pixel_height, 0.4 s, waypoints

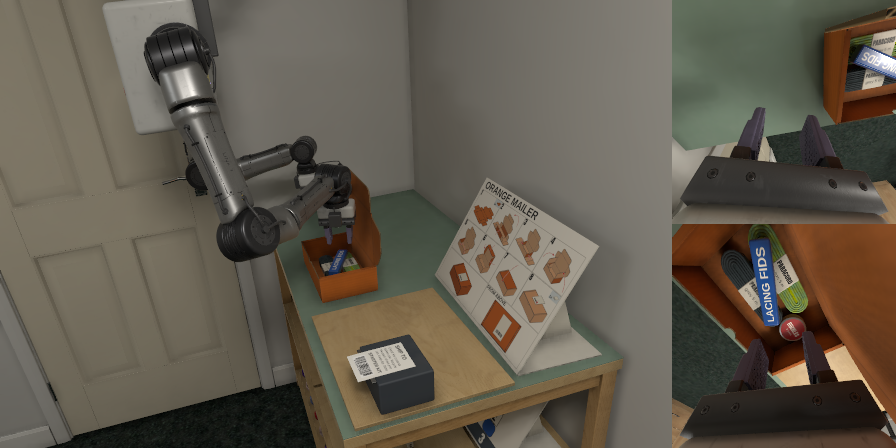R -51 586 1208, 0 100 9, 99 1 -12, 44. L -127 577 1453, 7 100 -6, -11 -5 -99, 44. Base. Camera 727, -4 41 91, 99 10 0

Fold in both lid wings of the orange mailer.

R345235180513484500500 L316195179493557485500 B500500500
